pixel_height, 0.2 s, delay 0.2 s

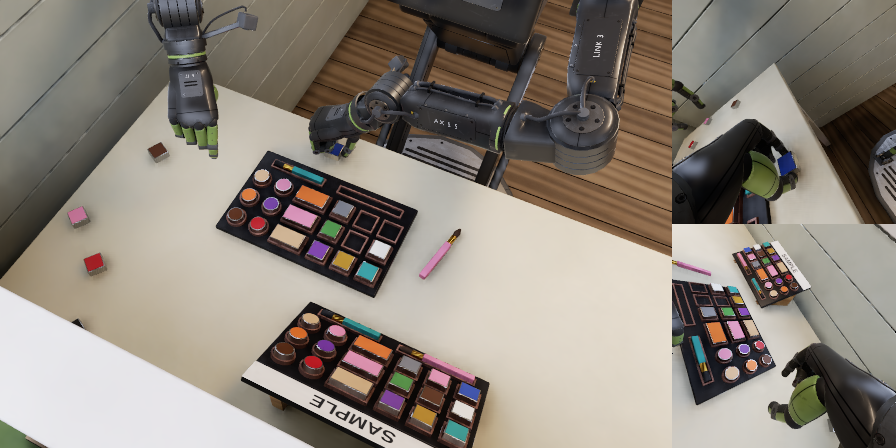R -211 842 685, 0 100 0, 14 0 -99, 26, tips 15 18 124, 15 75 125, 6 44 74, -10 40 66, -22 39 59. L -5 947 749, 1 100 0, 93 -1 -38, 15, tips 15 -26 124, 16 -68 125, 6 -43 73, -10 -40 66, -21 -40 59. Base. Camera 965, 0 85 52, 100 0 0

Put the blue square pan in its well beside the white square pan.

R212139123500500500501t500499500i500500500m500500500r500500500l500500500 L340143059499500503485t501488498i501510497m500500495r500500495l501499496 B500500500
